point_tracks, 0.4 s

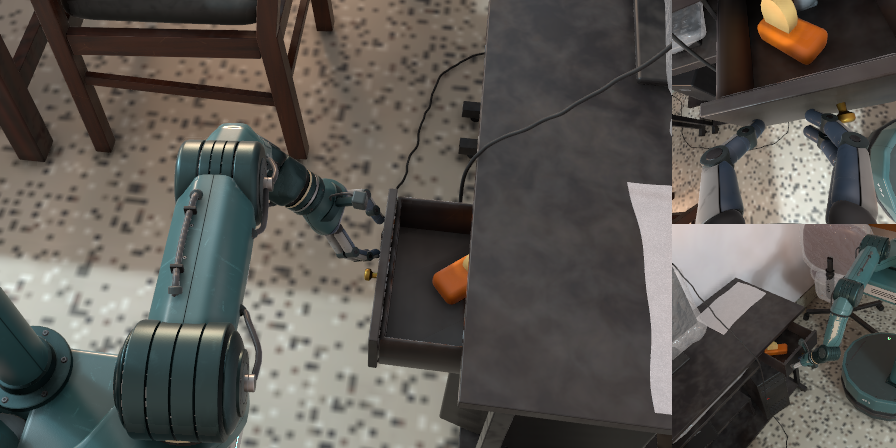R 53 15 1268, 70 42 57, -26 90 -34, 40, tips 0 -27 122, 10 28 123, -10 27 123. Camera 1138, -3 -52 -85
0: (312.2, 197.5, 1.199)
1: (376.5, 215.0, 1.278)
2: (366.6, 252.3, 1.258)
3: (0.000, -0.027, 0.122)
4: (0.010, 0.028, 0.123)
5: (-0.010, 0.027, 0.123)

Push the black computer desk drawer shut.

0: (373.3, 206.6, 1.198)
1: (438.7, 222.8, 1.270)
2: (429.6, 260.7, 1.249)
3: (0.000, -0.028, 0.123)
4: (0.010, 0.026, 0.123)
5: (-0.010, 0.027, 0.124)
